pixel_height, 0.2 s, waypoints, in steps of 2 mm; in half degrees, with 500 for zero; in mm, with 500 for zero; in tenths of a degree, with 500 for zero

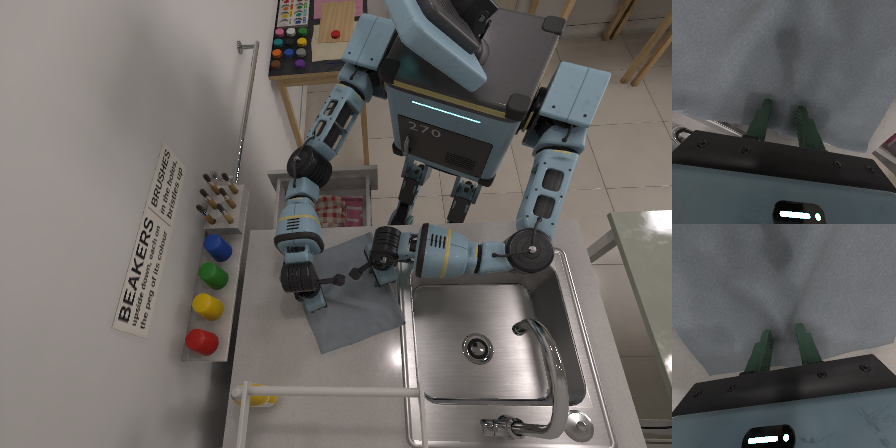R -162 1051 294, 10 99 3, 33 0 -94, 33. L -2 1050 350, -15 99 -5, -34 0 94, 34. Base. Camera 1975, -10 89 45, 99 11 0

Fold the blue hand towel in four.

R320298458500500500496 L375277458500500499496 B500500500
